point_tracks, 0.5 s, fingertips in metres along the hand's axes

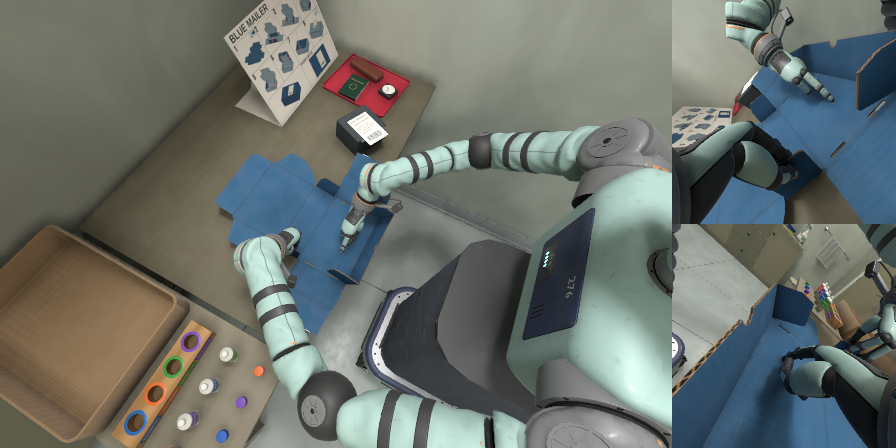R 42 35 884, -2 41 91, -68 67 -31, 0, tips 28 66 80, 25 91 103, 4 34 54. L -116 64 804, -11 39 91, -46 79 -39, 0, tips 12 -33 104, 18 -42 105, 3 -43 104. Base. Camera 1574, 5 -42 -91
0: (352.5, 217.3, 0.775)
1: (351.9, 232.7, 0.887)
2: (347.3, 237.4, 0.881)
3 thumb: (0.028, 0.066, 0.080)
4 index: (0.025, 0.091, 0.103)
5 middle: (0.004, 0.034, 0.054)
10: (289.0, 230.4, 0.695)
11: (288.4, 250.6, 0.800)
12: (292.4, 244.2, 0.808)
13 thumb: (0.012, -0.033, 0.104)
14 index: (0.018, -0.042, 0.105)
15 middle: (0.003, -0.043, 0.104)
base: (0.000, 0.000, 0.000)

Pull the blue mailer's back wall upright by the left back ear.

0: (352.0, 219.5, 0.785)
1: (352.7, 232.7, 0.899)
2: (348.1, 237.5, 0.894)
3 thumb: (0.028, 0.066, 0.079)
4 index: (0.021, 0.071, 0.106)
5 middle: (0.004, 0.033, 0.054)
10: (310.0, 242.8, 0.693)
11: (301.5, 258.3, 0.800)
12: (305.4, 251.9, 0.808)
13 thumb: (0.016, -0.058, 0.091)
14 index: (0.015, -0.024, 0.096)
15 middle: (0.004, -0.039, 0.101)
